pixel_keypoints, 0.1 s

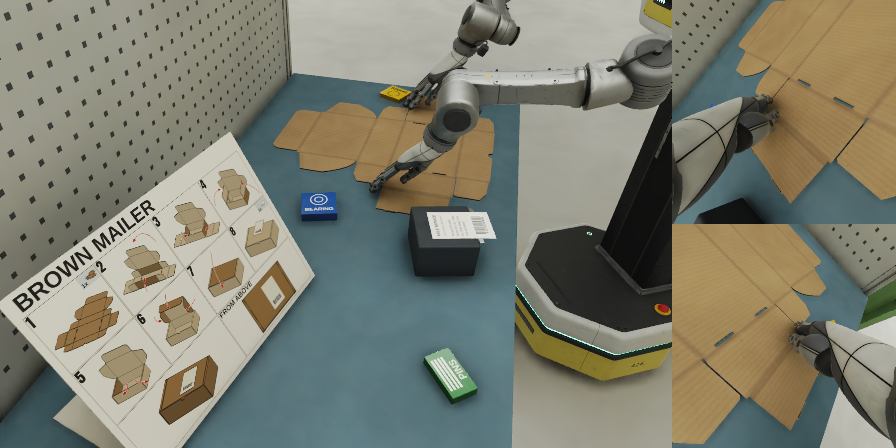R 315 -334 1463, 28 76 59, -96 16 25, 39, tips 30 105 101, 28 154 107, 3 167 108, -19 157 105. L 191 -61 1132, 23 84 49, 80 13 -59, 41, tips 30 -104 101, 29 -155 104, 2 -167 108, -19 -156 105. Base. Camera 1540, 0 -77 -63

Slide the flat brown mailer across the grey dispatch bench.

R607262499623317501605324498t500500500i500503496m501497504r499500500 L589382500610459501587456498t500500500i500499499m501504505r500500500 B500500500
